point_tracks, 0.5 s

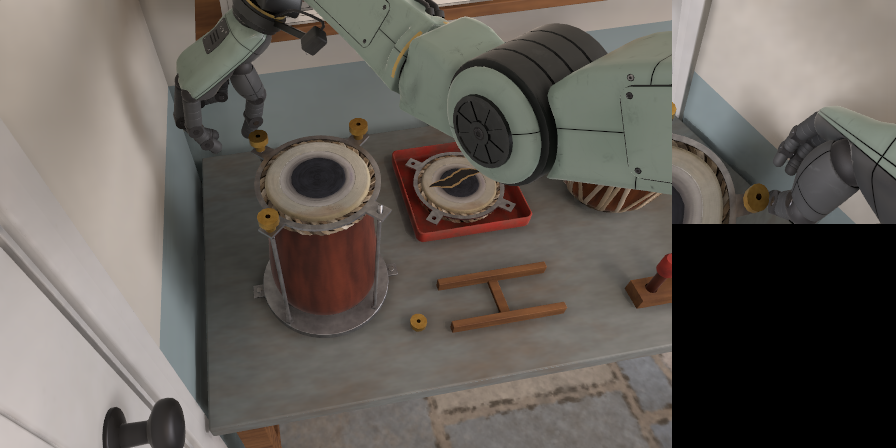R -148 -127 743, 3 58 81, -95 27 -16, 30, tips 19 31 148, 31 80 149, 8 81 150, -13 48 80. Base. Camera 795, -3 -61 -79
0: (209.8, 60.4, 0.646)
1: (246.4, 127.4, 0.747)
2: (211.1, 136.1, 0.739)
3: (0.019, 0.031, 0.148)
4: (0.031, 0.080, 0.149)
5: (0.008, 0.081, 0.150)
6: (-0.013, 0.048, 0.080)
base: (0.000, 0.000, 0.000)

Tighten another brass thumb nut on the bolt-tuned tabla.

0: (230.3, 73.2, 0.629)
1: (264.7, 139.0, 0.731)
2: (228.4, 147.9, 0.723)
3: (0.021, 0.031, 0.149)
5: (0.008, 0.080, 0.150)
